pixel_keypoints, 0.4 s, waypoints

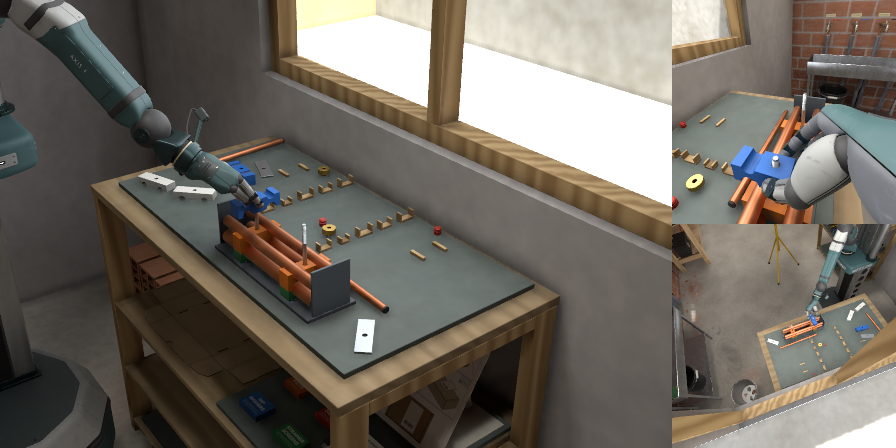R -162 -48 1585, 55 49 68, 57 37 -73, 13, tips 15 27 124, 15 66 126, 6 45 63. Base. Camera 853, -1 -88 -47

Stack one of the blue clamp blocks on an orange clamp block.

R378420503415466500420471506t502518494i503481494m500500500 B500500500
